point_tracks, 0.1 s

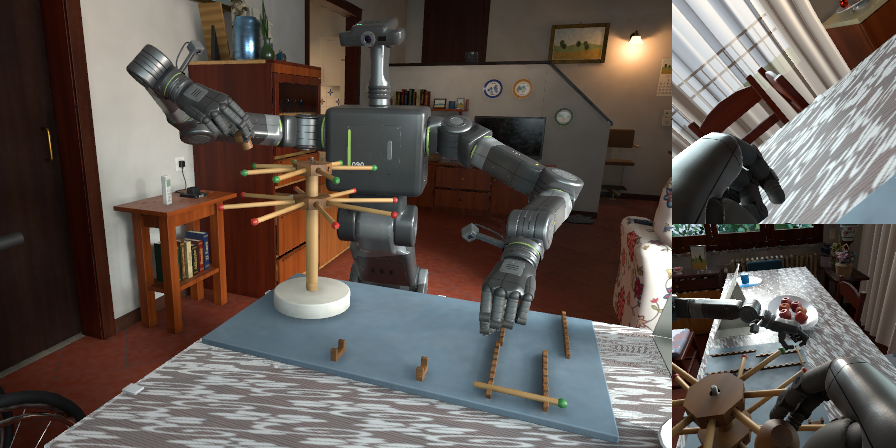R -201 -190 1015, 51 65 56, 67 11 -74, 30, tips 15 25 124, 24 70 125, 6 70 125, -10 43 56, -22 42 51. L 249 186 785, -21 98 -1, 48 12 87, 8, tips 18 -31 106, 18 -64 108, 7 -43 74, -10 -40 66, -21 -39 59. Base. Camera 476, 1 -97 -24
0: (202.3, 87.2, 0.948)
1: (234.1, 133.5, 1.033)
2: (246.2, 132.9, 0.996)
3: (0.015, 0.025, 0.124)
4: (0.024, 0.070, 0.125)
5: (0.006, 0.070, 0.125)
6: (-0.010, 0.043, 0.056)
7: (-0.022, 0.042, 0.051)
10: (501.8, 264.6, 0.787)
11: (488.6, 335.5, 0.797)
12: (485.1, 337.0, 0.773)
13: (0.018, -0.031, 0.106)
14: (0.018, -0.064, 0.108)
15: (0.007, -0.043, 0.074)
16: (-0.010, -0.040, 0.066)
17: (-0.021, -0.039, 0.059)
base: (0.000, 0.000, 0.000)

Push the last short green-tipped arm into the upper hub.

0: (202.4, 87.2, 0.948)
1: (235.8, 133.4, 1.028)
2: (244.4, 132.9, 1.002)
3: (0.016, 0.037, 0.122)
4: (0.023, 0.064, 0.124)
5: (0.006, 0.064, 0.124)
10: (517.0, 296.8, 0.775)
11: (508.0, 370.2, 0.779)
12: (507.3, 373.0, 0.753)
14: (0.018, -0.064, 0.107)
16: (-0.010, -0.040, 0.065)
17: (-0.022, -0.039, 0.059)
